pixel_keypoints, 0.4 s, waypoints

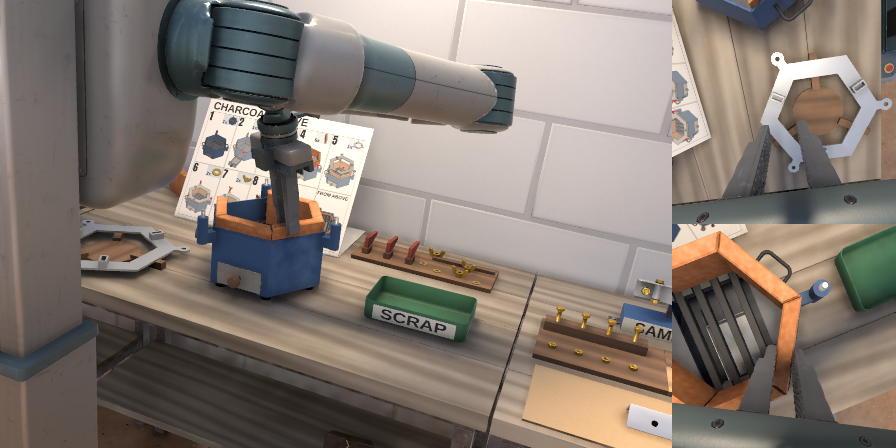R -87 0 1238, 6 88 46, 61 34 -72, 19. L -382 -126 1368, -11 93 35, -38 29 -88, 32. Base. Camera 589, 11 -93 -35

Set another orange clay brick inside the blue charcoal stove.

R445410500449498495455503506 L312318500 B500500500
